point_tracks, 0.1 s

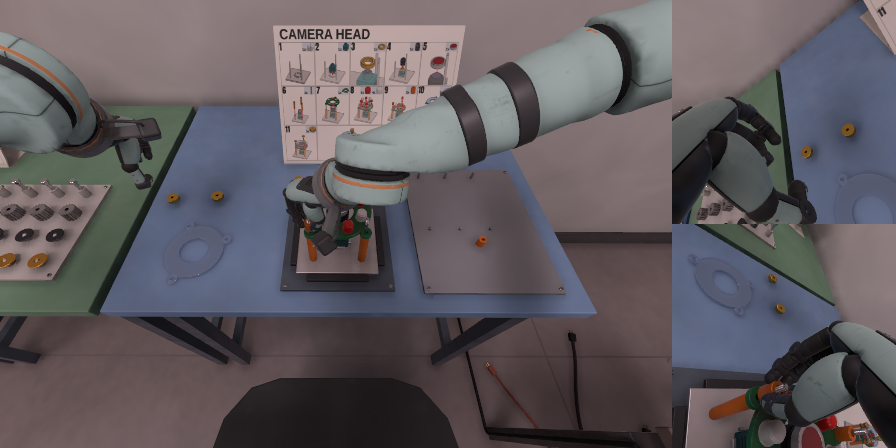R -46 -2 457, 0 56 83, -77 -53 36, 8, tips 12 27 104, 20 46 105, 5 49 106. L -284 -82 431, 0 58 82, 35 77 -54, 25, tips 13 -13 91, 13 -66 91, 5 -36 63. Base. Head 0 48. Camera 509, 0 -58 -82
0: (298.6, 168.5, 0.357)
1: (312.9, 226.1, 0.452)
2: (300.3, 217.0, 0.462)
3: (0.012, 0.027, 0.104)
4: (0.020, 0.046, 0.105)
5: (0.005, 0.049, 0.106)
10: (94.8, 95.8, 0.333)
11: (149.7, 179.7, 0.419)
12: (150.0, 160.2, 0.443)
13: (0.013, -0.013, 0.091)
14: (0.013, -0.066, 0.091)
15: (0.005, -0.036, 0.063)
base: (0.000, 0.000, 0.000)
head: (-0.001, 0.839)

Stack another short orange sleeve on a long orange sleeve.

0: (300.1, 173.6, 0.365)
1: (312.0, 227.9, 0.461)
2: (303.1, 221.5, 0.468)
3: (0.013, 0.036, 0.101)
4: (0.019, 0.042, 0.103)
5: (0.005, 0.042, 0.102)
10: (95.3, 95.7, 0.333)
11: (149.9, 179.7, 0.419)
12: (150.2, 160.1, 0.444)
head: (-0.002, 0.837)
